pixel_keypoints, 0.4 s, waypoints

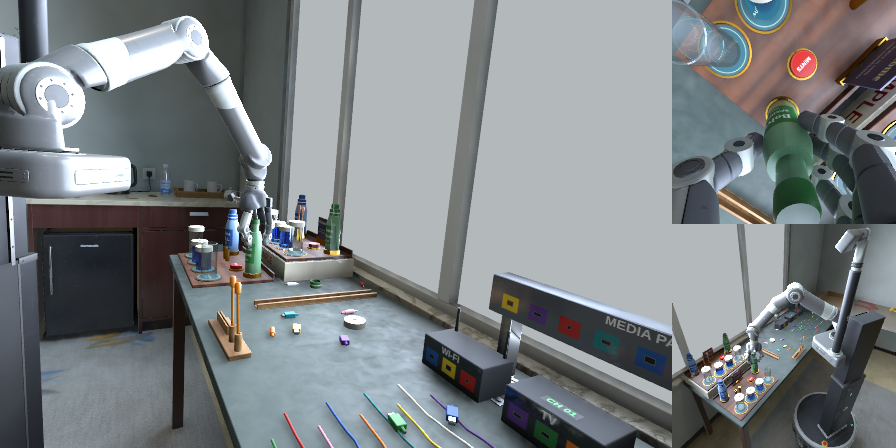R -283 54 1320, -6 98 20, 37 -16 92, 47, tips 0 -33 176, 30 23 177, 0 37 178, -30 21 177. Base. Camera 421, 8 -98 -15

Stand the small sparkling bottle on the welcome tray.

R418475501413529507421524496t500515496i500496499m500484496r500497499 B500500500
